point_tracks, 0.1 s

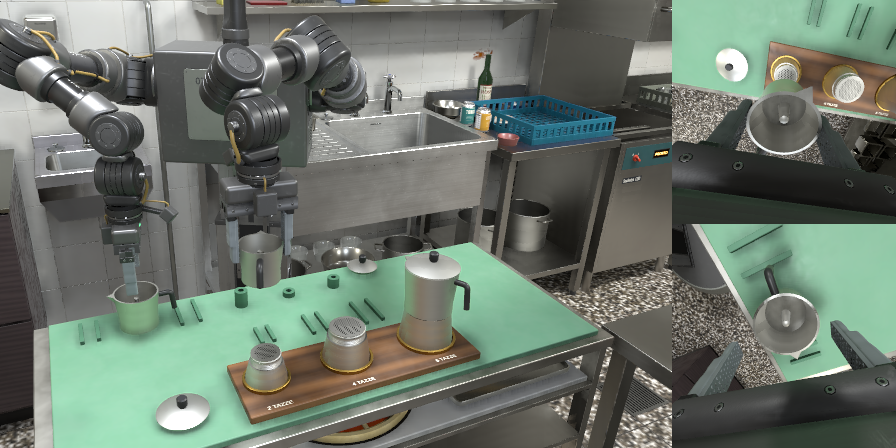R -404 100 1197, -3 91 42, 26 41 -87, 104. L -120 41 957, -3 91 42, 93 -13 35, 73. Base. Camera 727, 3 -91 -41
0: (124.9, 218.3, 1.147)
1: (133.1, 258.9, 1.251)
2: (130.9, 289.1, 1.143)
10: (258.0, 178.2, 0.907)
11: (287.6, 244.8, 0.974)
12: (231.1, 253.4, 0.941)
base: (0.000, 0.000, 0.000)

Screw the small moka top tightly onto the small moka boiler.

0: (124.4, 218.3, 1.147)
1: (132.7, 258.9, 1.251)
2: (130.5, 289.1, 1.143)
10: (257.5, 179.8, 0.909)
11: (283.9, 246.7, 0.973)
12: (234.0, 254.4, 0.944)
